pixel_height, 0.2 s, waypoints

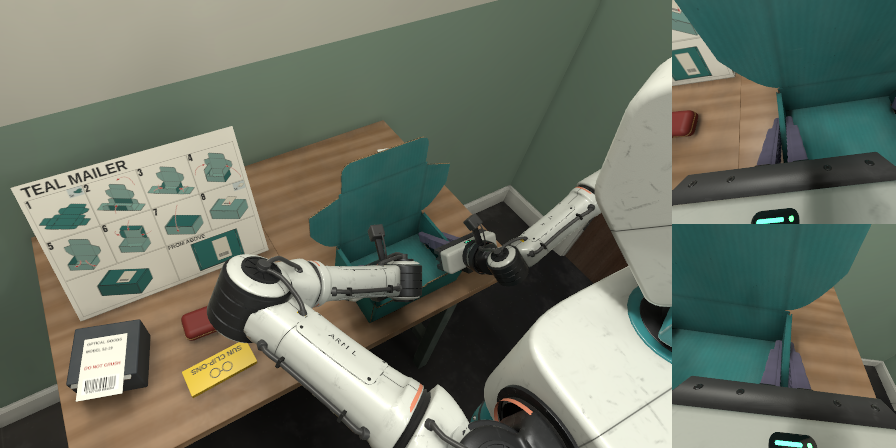R 256 861 660, -39 59 71, 88 1 48, 9. L 61 843 537, -30 79 54, 88 1 48, 9. Base. Camera 890, 3 78 63, 100 -4 0

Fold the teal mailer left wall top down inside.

R426239011508501504491 L344272034515499509496 B500500500
